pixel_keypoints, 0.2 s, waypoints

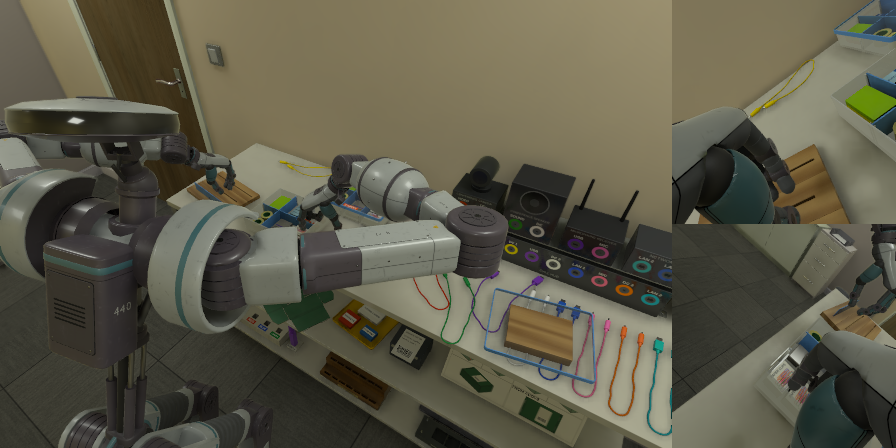R -49 15 1300, 12 77 63, -93 -13 33, 72, tips 21 -5 153, 21 121 154, 9 54 93. L -411 -134 1501, 7 74 66, -64 55 -54, 15, tips 22 -41 152, 30 -75 154, 6 -77 154. Base. Camera 943, -5 -76 -65

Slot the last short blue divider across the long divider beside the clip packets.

R478459499496507501472502498t500500500i500500500m500500500 L367398513373442515379437510t500498500i500501500m500501501 B500500500
